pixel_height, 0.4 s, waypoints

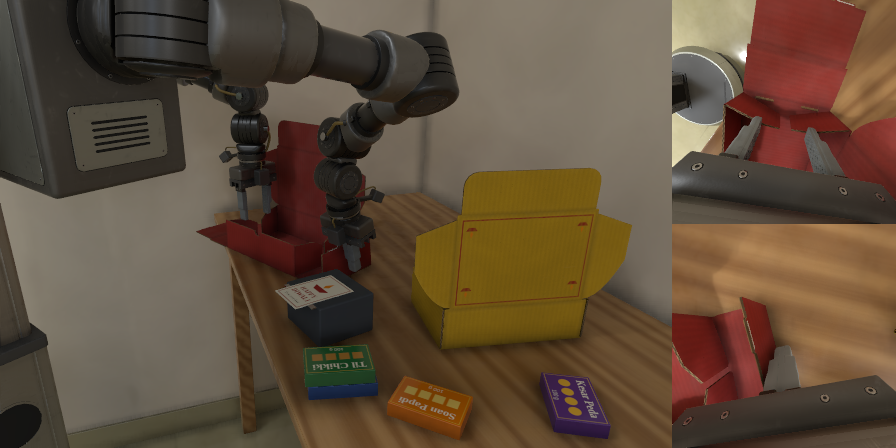R 40 444 978, 18 97 18, 72 0 -69, 0. L -202 394 1191, 1 100 0, 68 -1 73, 61. Base. Camera 475, 0 34 94, 100 0 0

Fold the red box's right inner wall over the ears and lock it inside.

R353266021500500500501 L254214071500500501502 B500500500
